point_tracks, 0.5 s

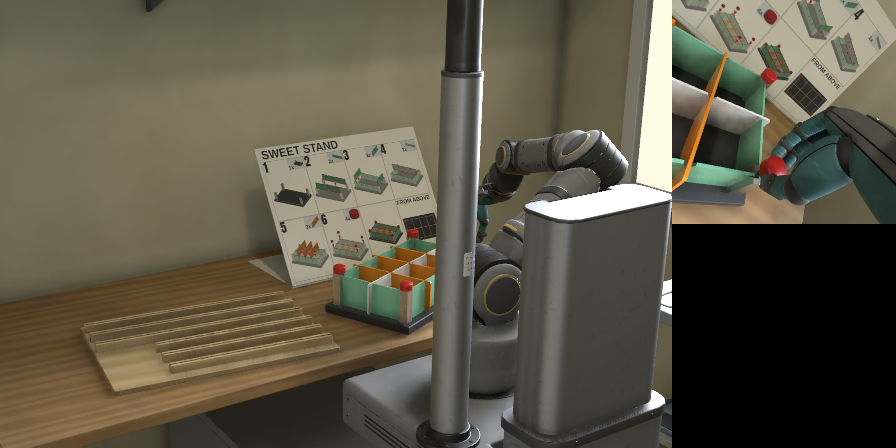R 284 26 2016, -1 95 30, -42 -27 86, 17, tips 13 24 104, 18 55 105, 3 54 105. Base. Camera 1597, 0 -95 -30
0: (477.3, 178.7, 1.980)
1: (479.4, 238.4, 2.000)
2: (469.4, 233.1, 2.032)
3: (0.013, 0.024, 0.104)
4: (0.018, 0.055, 0.105)
5: (0.003, 0.054, 0.105)
base: (0.000, 0.000, 0.000)

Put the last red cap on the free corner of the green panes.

0: (478.0, 179.7, 1.982)
1: (478.1, 238.2, 2.008)
2: (472.2, 235.0, 2.028)
3: (0.013, 0.031, 0.102)
4: (0.018, 0.050, 0.103)
5: (0.003, 0.051, 0.104)
